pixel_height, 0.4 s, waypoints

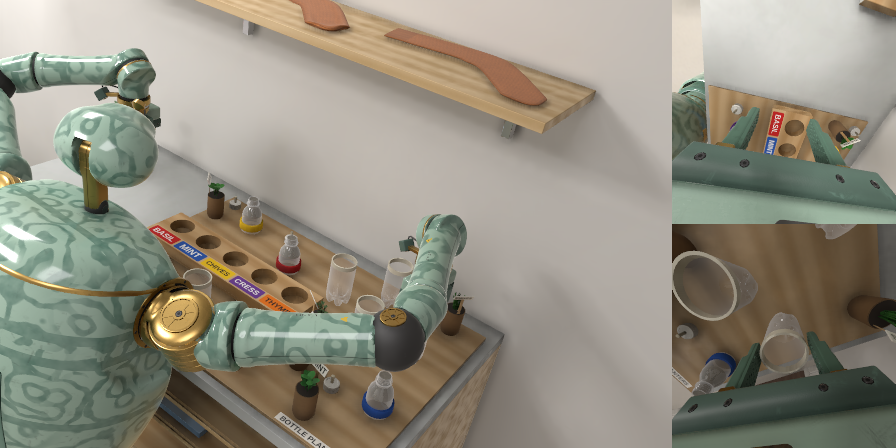R 287 827 1006, 0 100 0, 72 0 69, 62. L -353 729 1349, 0 100 0, 59 -1 81, 67. Base. Camera 929, 8 52 85, 99 -15 0

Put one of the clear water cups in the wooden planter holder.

R416321103500500500494 L134157201 B500500500
